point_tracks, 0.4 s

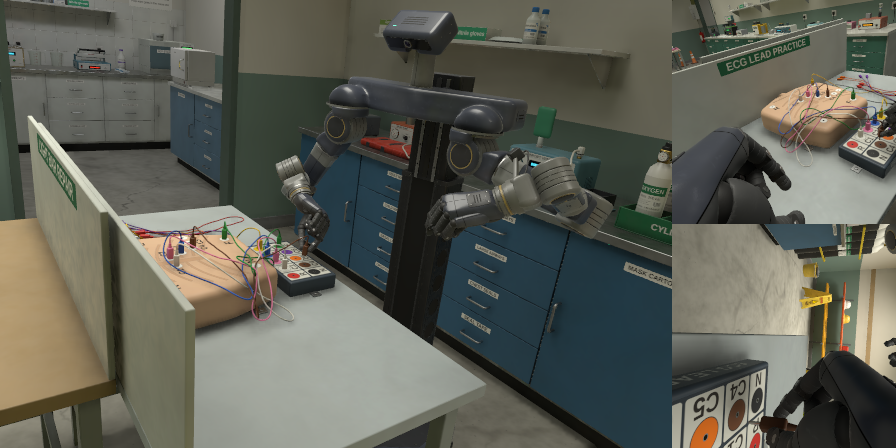R -75 58 1343, -28 86 -42, 95 19 -25, 1, tips 15 36 125, 16 57 126, 7 45 63, -10 43 55, -22 42 51. L 206 16 1032, -34 62 70, 94 23 25, 11, tips 15 -28 125, 15 -65 126, 7 -43 74, -10 -41 66, -21 -39 60. Base. Camera 590, 10 -94 -33
0: (319.7, 205.9, 1.393)
1: (302.3, 244.5, 1.346)
2: (309.7, 246.1, 1.340)
3: (0.015, 0.036, 0.125)
4: (0.016, 0.057, 0.126)
5: (0.007, 0.045, 0.063)
6: (-0.010, 0.043, 0.055)
7: (-0.022, 0.042, 0.051)
10: (470.0, 191.1, 0.948)
11: (445.2, 233.0, 1.036)
12: (431.4, 229.4, 1.029)
13: (0.015, -0.028, 0.125)
14: (0.015, -0.065, 0.126)
15: (0.007, -0.043, 0.074)
16: (-0.010, -0.041, 0.066)
17: (-0.021, -0.039, 0.060)
base: (0.000, 0.000, 0.000)

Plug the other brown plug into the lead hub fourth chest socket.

0: (319.5, 206.9, 1.395)
1: (302.4, 245.5, 1.347)
2: (309.6, 247.1, 1.342)
3: (0.017, 0.049, 0.121)
4: (0.018, 0.043, 0.121)
6: (-0.010, 0.043, 0.056)
7: (-0.021, 0.042, 0.051)
10: (470.0, 191.2, 0.948)
11: (445.2, 233.1, 1.037)
12: (431.3, 229.5, 1.029)
13: (0.015, -0.029, 0.125)
17: (-0.022, -0.039, 0.060)
